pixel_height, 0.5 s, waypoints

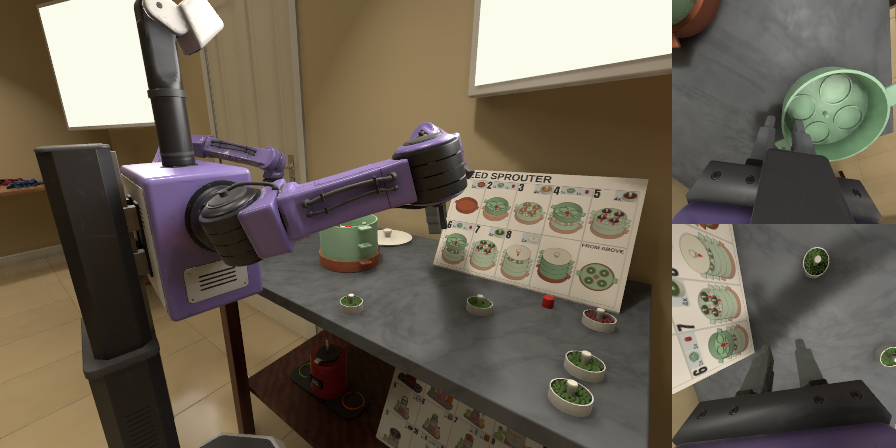R 247 245 786, 14 99 -7, -61 3 -79, 32. L -211 299 1074, 0 100 0, -98 0 -21, 26. Base. Camera 396, -1 28 96, 100 4 0

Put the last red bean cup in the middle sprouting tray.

R534259114490469485500 L276222097 B500500500
